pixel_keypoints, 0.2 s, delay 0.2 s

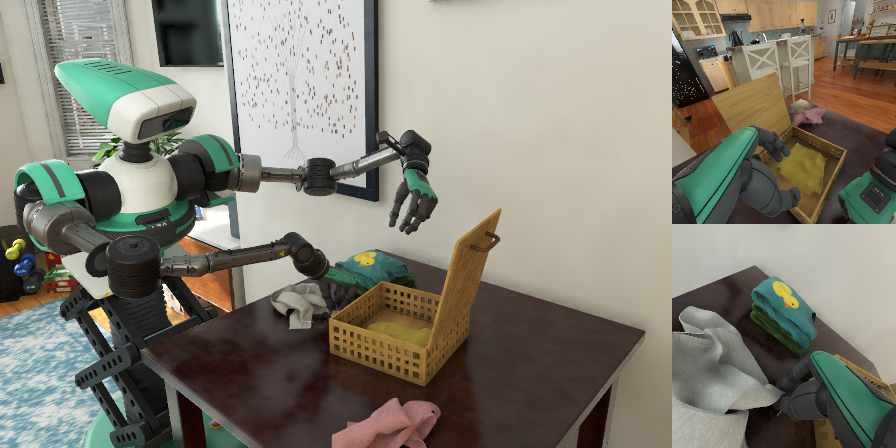R 2 205 1263, 7 94 32, 78 -25 57, 0, tips 15 37 126, 24 49 125, 5 51 127, -10 43 56, -22 42 51. L 144 0 1185, -40 91 2, -39 -20 90, 45, tips 15 -17 124, 24 -77 126, 6 -77 125, -10 -41 66, -22 -39 60. Camera 1352, -3 -95 -32

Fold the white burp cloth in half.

R494549496t502524491i498491496m500488494r500500500l500500500 L584426500556495497569503503t500499500i500500500m500500500r500500500l500500499
